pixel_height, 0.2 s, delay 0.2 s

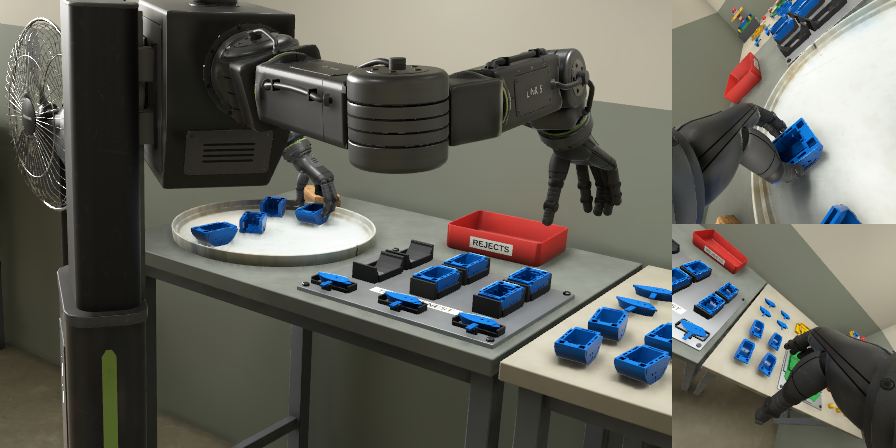R 313 302 1171, 0 100 0, 73 0 69, 81, tips 13 -10 103, 18 89 104, 3 90 105, -11 90 102, -24 88 86. L -23 521 1950, 0 100 0, -89 0 45, 41, tips 13 -11 105, 20 -65 105, 6 -65 105, -8 -33 52, -17 -33 47. Base. Camera 553, 1 27 96, 100 -4 0

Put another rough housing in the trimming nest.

R570211252500500500500t500500500 L314199053500500500485t501484498i499508499m500508498r500500496l500500497 B500500500
